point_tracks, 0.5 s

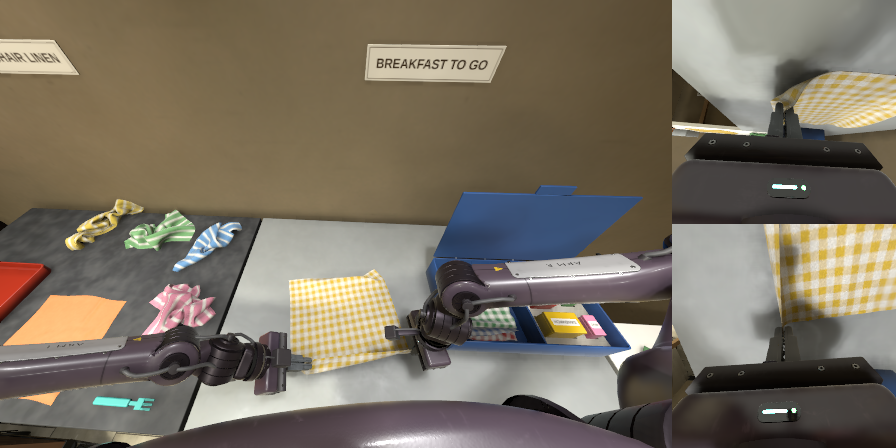R 198 314 566, -1 66 75, -12 -74 66, 2. L -74 340 548, 69 41 59, -12 -74 66, 2. Base. Head -5 48. Camera 677, 0 -67 -75
0: (429.2, 334.1, 0.476)
1: (415.5, 353.0, 0.559)
2: (412.4, 343.4, 0.573)
10: (261.1, 360.4, 0.477)
11: (304.6, 357.8, 0.556)
12: (304.9, 368.1, 0.541)
base: (0.000, 0.000, 0.000)
head: (-0.088, 0.839)

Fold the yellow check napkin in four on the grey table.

0: (430.1, 345.6, 0.478)
1: (416.2, 362.7, 0.561)
2: (413.4, 353.6, 0.574)
10: (263.8, 371.7, 0.476)
11: (305.9, 368.6, 0.556)
12: (306.2, 378.5, 0.542)
